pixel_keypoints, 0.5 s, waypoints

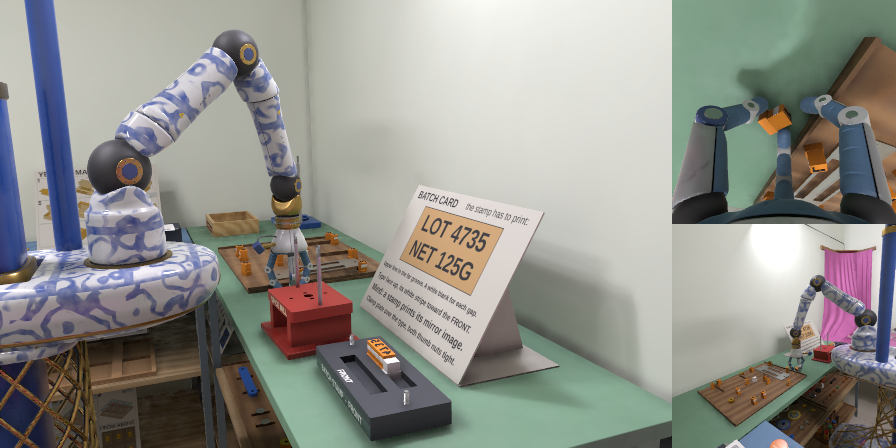R -110 154 1404, 3 98 18, -21 -17 96, 44, tips 0 -29 146, 26 15 146, -26 15 146. Base. Camera 422, -3 -98 -18

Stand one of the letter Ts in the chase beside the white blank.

R452521501455596506453588496t500509500i491495500m509495500 B500500500
